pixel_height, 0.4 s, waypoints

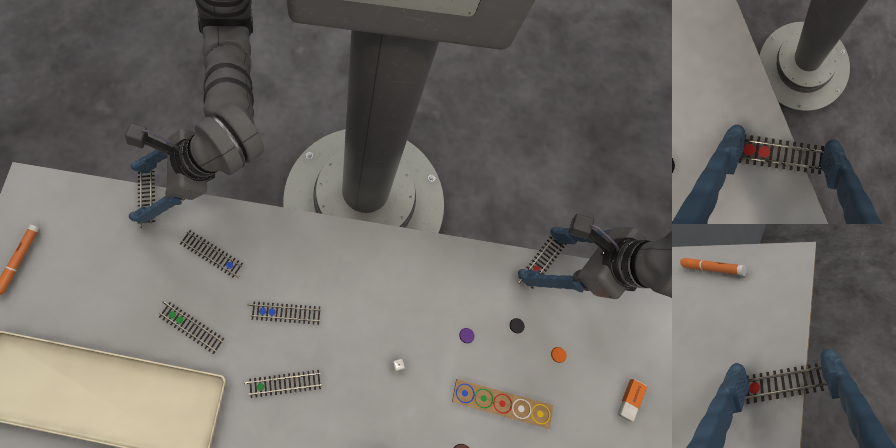R -326 816 299, -73 68 -6, -8 0 100, 76. L 358 817 184, -30 92 26, 65 0 76, 80. Camera 838, 1 96 28, 100 -1 0

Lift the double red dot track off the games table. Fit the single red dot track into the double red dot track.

R136184041497487522471 L554249045504474507466
